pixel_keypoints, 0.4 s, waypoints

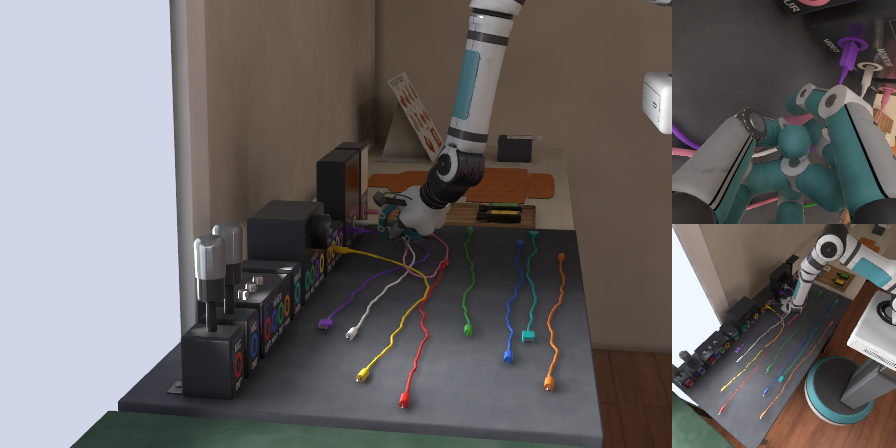R 115 29 2080, -44 53 72, 63 -38 67, 18, tips 0 13 125, 15 -6 146, 10 16 146, 15 -11 104, 22 8 80. Base. Camera 519, 0 -98 -21

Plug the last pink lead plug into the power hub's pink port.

R604458505561520493569506499t500515475i491515492m502483493r498493490l497498513 B500500500
